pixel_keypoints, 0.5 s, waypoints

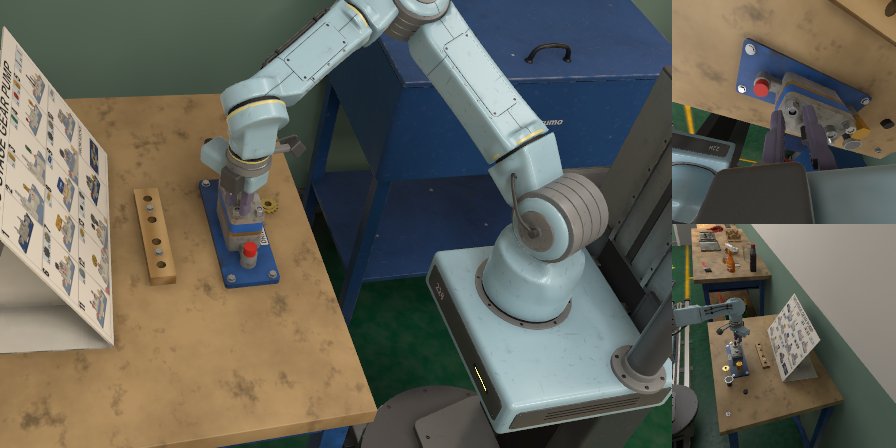R -146 -29 1374, -16 69 70, -78 -52 34, 19. Camera 1071, 17 -70 -69

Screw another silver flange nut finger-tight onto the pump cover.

R417381504421468512396467496
